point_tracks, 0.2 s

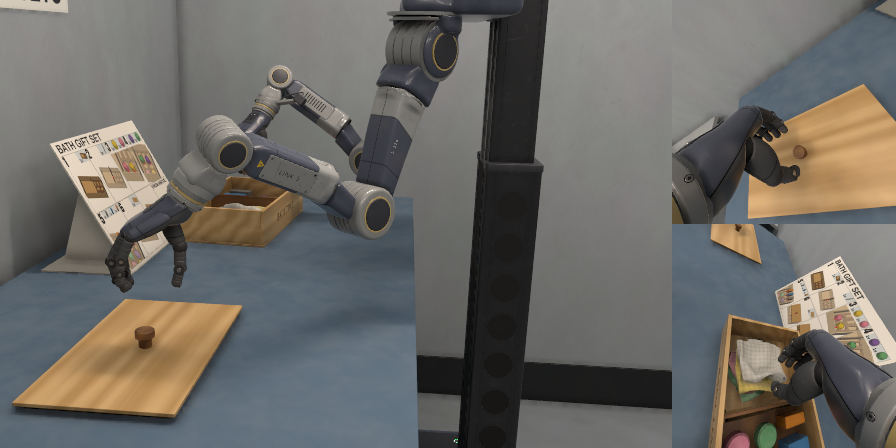R -212 -140 1745, -3 97 25, -66 17 -74, 32, tips 15 24 124, 21 70 126, 4 70 125, -12 71 122, -27 73 109. L -278 83 1061, -1 97 26, 100 -1 9, 56, tips 15 -11 124, 21 -82 125, 4 -82 125, -13 -82 121, -27 -85 109. Base. Camera 475, 2 -97 -26
0: (249.5, 118.1, 1.715)
1: (257.3, 165.5, 1.764)
2: (241.9, 167.8, 1.726)
3: (0.015, 0.024, 0.124)
4: (0.021, 0.070, 0.126)
5: (0.004, 0.070, 0.125)
6: (-0.012, 0.071, 0.122)
7: (-0.027, 0.073, 0.109)
10: (147.0, 200.6, 1.030)
11: (176.8, 277.5, 1.064)
12: (125.6, 278.4, 1.057)
13: (0.015, -0.011, 0.124)
14: (0.021, -0.082, 0.125)
15: (0.004, -0.082, 0.125)
16: (-0.013, -0.082, 0.121)
17: (-0.027, -0.085, 0.109)
base: (0.000, 0.000, 0.000)

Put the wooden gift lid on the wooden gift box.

0: (249.6, 115.9, 1.713)
1: (258.2, 163.3, 1.761)
2: (242.1, 165.6, 1.725)
10: (145.5, 201.8, 1.024)
11: (175.1, 279.2, 1.058)
12: (123.1, 279.9, 1.050)
15: (0.004, -0.083, 0.125)
16: (-0.013, -0.083, 0.121)
